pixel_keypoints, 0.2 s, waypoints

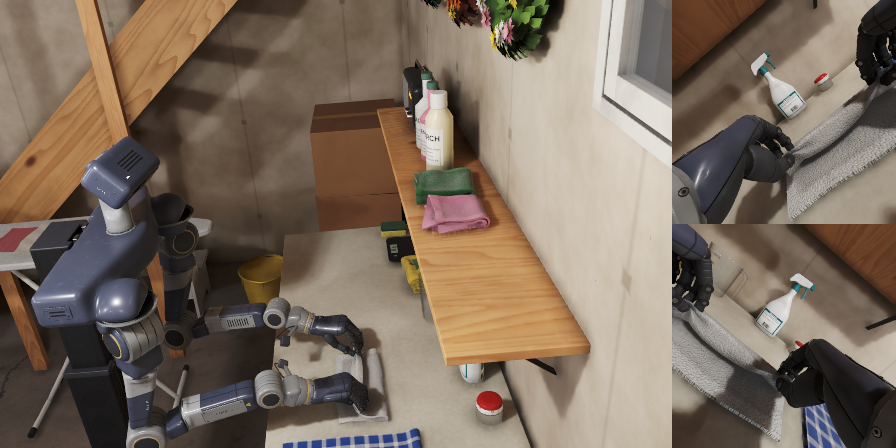R 53 443 1590, 60 65 47, 77 -62 -12, 0, tips 17 46 121, 21 62 126, 3 58 125, -12 53 122, -28 55 109. L 49 351 1765, 61 74 29, -78 48 41, 0, tips 20 -44 123, 26 -61 127, 3 -58 126, -13 -51 122, -28 -53 109. Base. Camera 1170, -9 -88 -46

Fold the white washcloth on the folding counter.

R490725500515768501521761501t502524487i499478491m501491496r500500500 L489644499513691499517688501t500471484i494521491m501511494r500500500l500500500 B500500500
